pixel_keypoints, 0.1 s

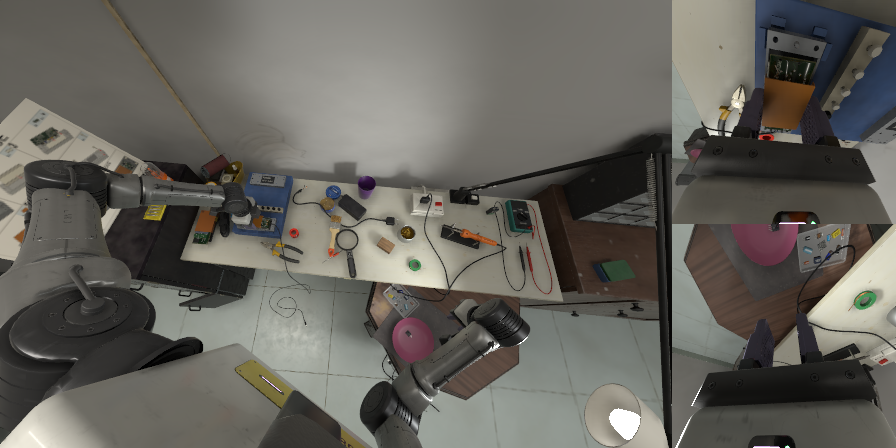R 353 275 641, 0 38 93, -61 -73 30, 30. L -319 -16 854, -1 38 93, 10 -92 38, 46. Base. Head 32 68. Camera 866, 0 -38 -93

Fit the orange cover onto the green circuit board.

R647643500 L404472501417484498414503503 B500500500 E499500
